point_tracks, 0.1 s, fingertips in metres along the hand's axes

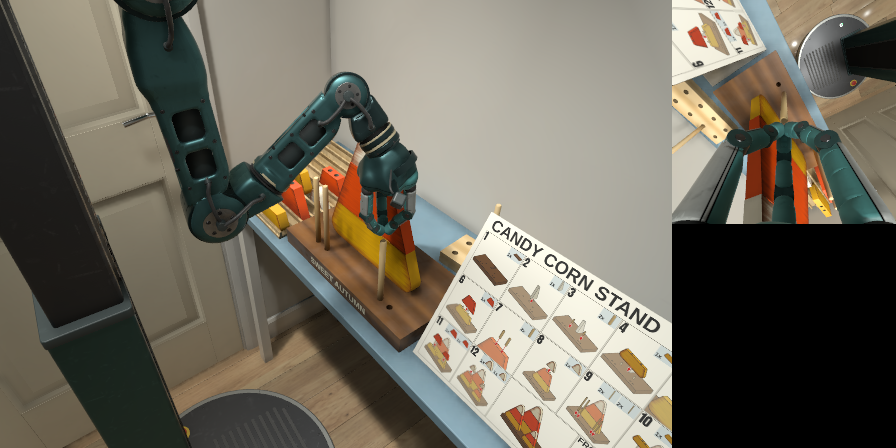R 84 2 871, 2 77 63, -91 -25 33, 0, tips 0 -8 153, 7 4 153, -6 4 154. Base. Camera 780, -2 -78 -63
0: (386.4, 166.1, 0.795)
1: (388.6, 225.7, 0.867)
2: (377.8, 222.8, 0.874)
3 thumb: (0.000, -0.008, 0.153)
4 index: (0.007, 0.004, 0.153)
5 middle: (-0.006, 0.004, 0.154)
base: (0.000, 0.000, 0.000)

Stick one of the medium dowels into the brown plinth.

0: (386.0, 172.5, 0.802)
1: (388.3, 231.0, 0.875)
2: (377.5, 228.1, 0.882)
3 thumb: (0.000, -0.003, 0.151)
4 index: (0.001, 0.001, 0.150)
5 middle: (0.001, 0.000, 0.150)
